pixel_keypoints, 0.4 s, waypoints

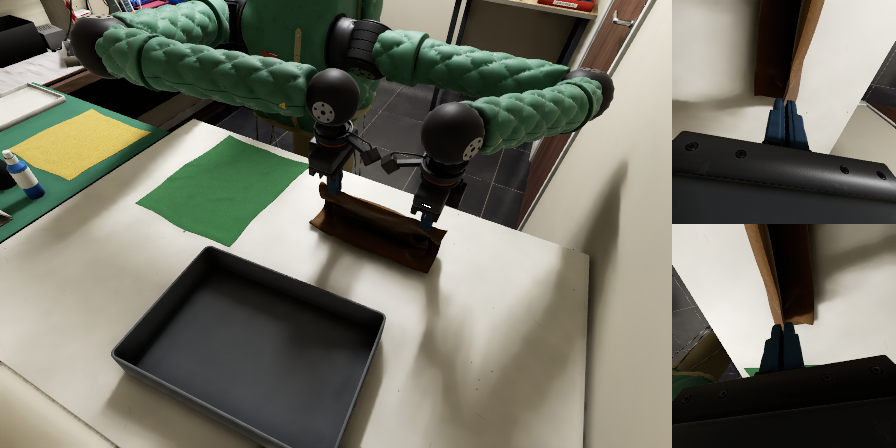R -2 -76 763, 2 61 79, -47 70 -53, 2. L 172 -4 704, 2 61 79, 47 -70 53, 2. Base. Camera 1404, 4 -69 -72

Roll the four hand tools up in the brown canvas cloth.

R473443474483492484475508482 L579506472573554479569565484 B500500500
